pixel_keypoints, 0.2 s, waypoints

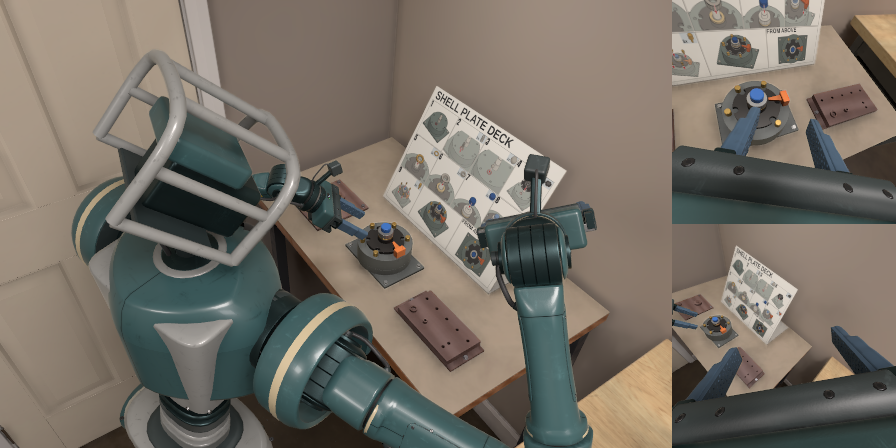R 276 -7 787, 33 -19 93, 91 -19 -36, 110. L 54 -1 1282, 79 41 45, 6 68 -73, 58. Base. Camera 1037, -1 -73 -68

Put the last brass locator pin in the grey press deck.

R696518500 L475450486520509480516464493 B500500500
